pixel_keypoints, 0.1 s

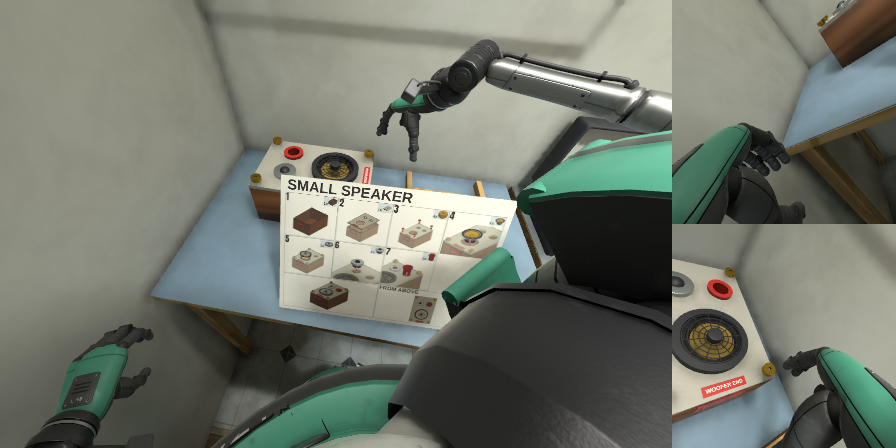R 145 -193 595, -3 62 78, -49 -69 53, 96, tips 15 -12 123, 24 106 124, 6 106 125, -10 40 66, -21 39 60. L -359 245 467, -13 25 96, 18 96 -22, 46, tips 15 -17 124, 21 -77 125, 4 -77 125, -13 -77 121, -27 -79 109. Base. Head -35 48. Camera 570, 4 -62 -78

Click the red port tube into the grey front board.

R594304488593403488562363491t500500500i500500501m500500500r500500499l500500500 L257726500309725498308664501t500500500i500499501m501500500r500500500l500500500 B500500500
